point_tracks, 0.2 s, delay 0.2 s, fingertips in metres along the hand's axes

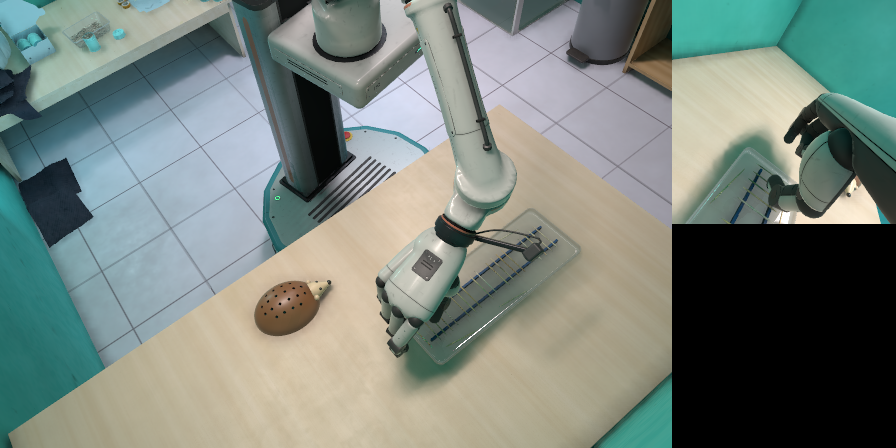R 143 186 950, 1 65 76, -72 54 -44, 38, tips 21 26 167, 21 108 169, 9 62 106, -14 57 93, -30 55 85. Base. Camera 954, -11 -54 -83
0: (425.8, 293.0, 0.858)
1: (428.8, 320.8, 0.963)
2: (406.7, 341.9, 0.937)
3 thumb: (0.021, 0.026, 0.167)
4 index: (0.021, 0.108, 0.169)
5 middle: (0.009, 0.062, 0.106)
6 ring: (-0.014, 0.057, 0.093)
7 little: (-0.030, 0.055, 0.085)
base: (0.000, 0.000, 0.000)

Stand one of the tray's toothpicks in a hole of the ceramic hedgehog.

0: (425.4, 296.2, 0.866)
1: (428.5, 323.5, 0.970)
2: (406.5, 344.6, 0.944)
3 thumb: (0.022, 0.025, 0.167)
6 ring: (-0.014, 0.057, 0.094)
